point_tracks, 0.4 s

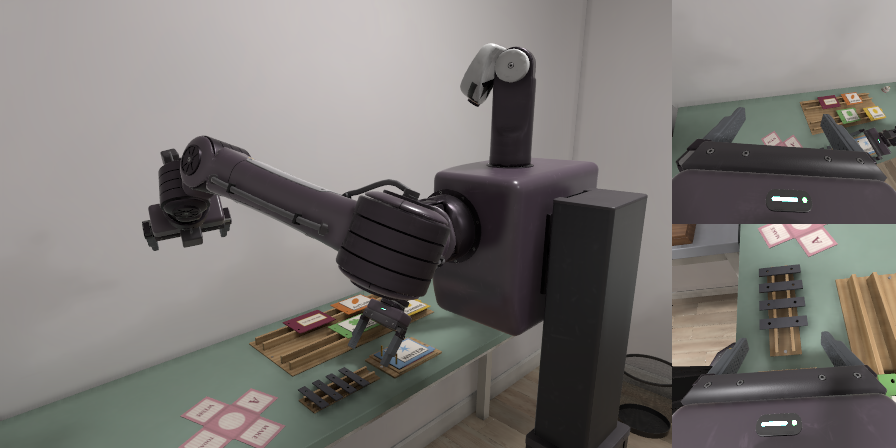R 79 310 1142, -48 85 -20, -63 -17 76, 105. L -266 23 856, -25 35 90, 92 -19 33, 110. Base. Camera 648, -3 -97 -25
0: (390.3, 306.8, 1.167)
1: (386.2, 361.0, 1.095)
2: (350.8, 341.4, 1.190)
10: (185.9, 210.9, 0.748)
11: (224.4, 228.6, 0.877)
12: (150.9, 243.1, 0.835)
base: (0.000, 0.000, 0.000)

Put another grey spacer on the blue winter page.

0: (375.9, 313.6, 1.136)
1: (371.3, 370.3, 1.066)
2: (336.3, 349.2, 1.161)
10: (186.2, 210.8, 0.747)
11: (224.6, 228.6, 0.877)
12: (151.1, 243.0, 0.834)
